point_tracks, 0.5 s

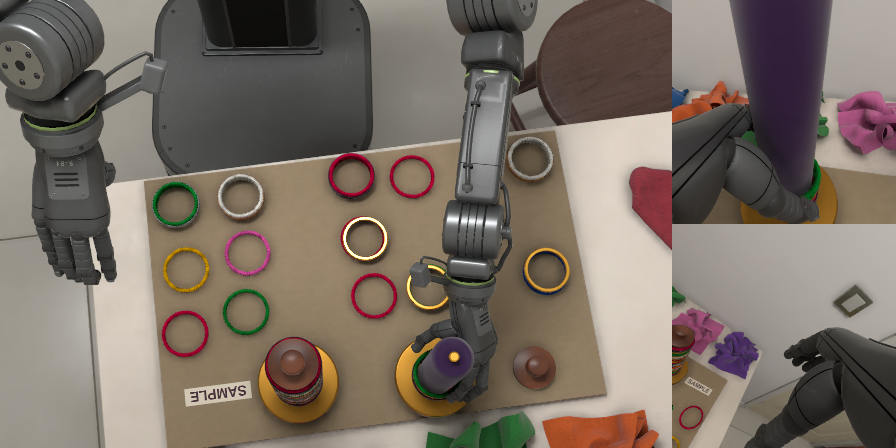R -213 -2 930, -1 25 97, 2 97 -25, 81, tips 13 -10 103, 18 89 104, 3 90 105, -11 90 102, -24 88 86. L 131 188 1292, -48 59 65, -60 -76 25, 67, tips 14 0 104, 20 -77 106, 5 -82 105, -8 -35 50, -18 -34 45. Camera 1370, 1 -25 -97
0: (73.5, 183.2, 0.814)
1: (107.2, 168.5, 0.943)
2: (102.9, 273.8, 0.918)
3: (0.013, -0.010, 0.103)
4: (0.018, 0.089, 0.104)
5: (0.003, 0.090, 0.105)
6: (-0.011, 0.090, 0.102)
7: (-0.024, 0.088, 0.086)
10: (491.4, 319.5, 1.214)
11: (416.2, 342.4, 1.303)
12: (458.7, 396.4, 1.281)
13: (0.014, 0.000, 0.104)
14: (0.020, -0.077, 0.106)
15: (0.005, -0.082, 0.105)
16: (-0.008, -0.035, 0.050)
17: (-0.018, -0.034, 0.045)

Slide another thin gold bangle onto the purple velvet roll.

0: (73.7, 182.9, 0.814)
1: (107.4, 168.5, 0.943)
2: (103.0, 273.7, 0.918)
10: (520.9, 287.3, 1.219)
11: (440.6, 307.7, 1.310)
12: (489.1, 369.9, 1.283)
13: (0.012, 0.008, 0.104)
14: (0.020, -0.087, 0.106)
15: (0.005, -0.087, 0.105)
16: (-0.008, -0.035, 0.054)
17: (-0.017, -0.033, 0.049)
